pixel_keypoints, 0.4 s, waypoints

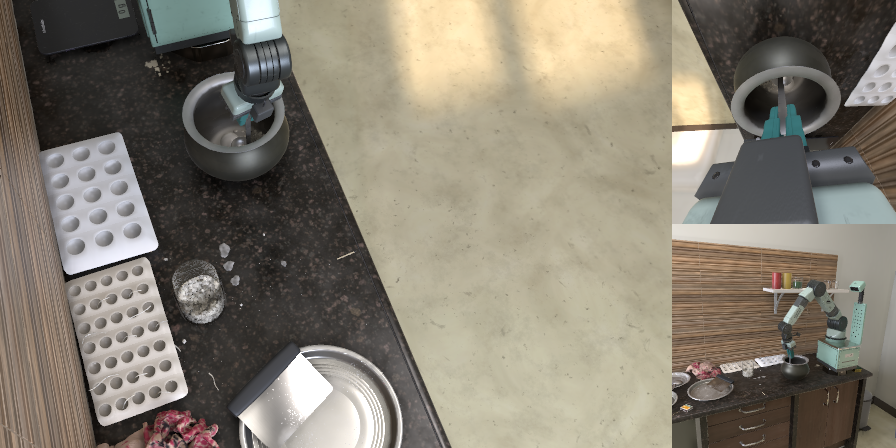R -165 -199 1282, -24 23 94, -83 45 -32, 10. Camera 1204, 4 -49 -87

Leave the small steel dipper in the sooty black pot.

R421320515417350513407358516
